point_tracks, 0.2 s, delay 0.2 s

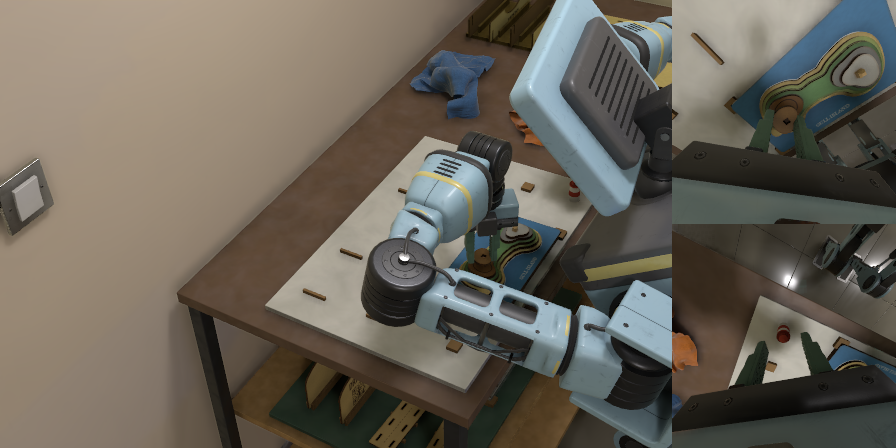R 455 -102 1831, 8 76 64, 8 64 -77, 47. L 253 51 1685, 8 77 64, 99 -10 0, 28. Base. Camera 2027, -8 -77 -64
0: (582.1, 115.5, 1.754)
1: (571.9, 158.3, 1.856)
2: (581.6, 179.3, 1.805)
10: (482.1, 198.5, 1.609)
11: (494.6, 251.3, 1.686)
12: (466.9, 254.1, 1.685)
base: (0.000, 0.000, 0.000)

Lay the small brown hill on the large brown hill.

0: (582.1, 115.8, 1.754)
1: (571.9, 158.7, 1.856)
2: (581.6, 179.7, 1.805)
10: (482.6, 198.3, 1.613)
11: (486.9, 251.7, 1.689)
12: (475.5, 253.0, 1.689)
